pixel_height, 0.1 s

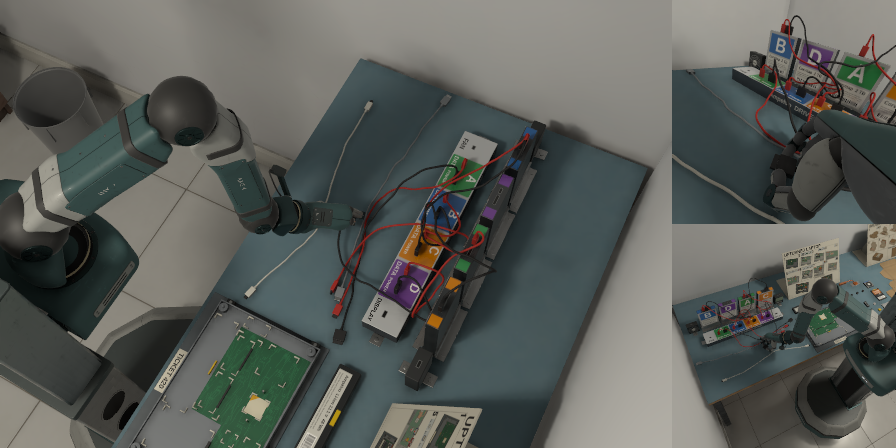R -90 1415 728, 15 89 43, 97 -7 -21, 9, tips 18 30 107, 18 63 108, 6 45 66. Base. Camera 1431, -7 89 45, 100 7 0

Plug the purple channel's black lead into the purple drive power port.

R343218000500500500491t500504498i501494497m500500499 B500500500
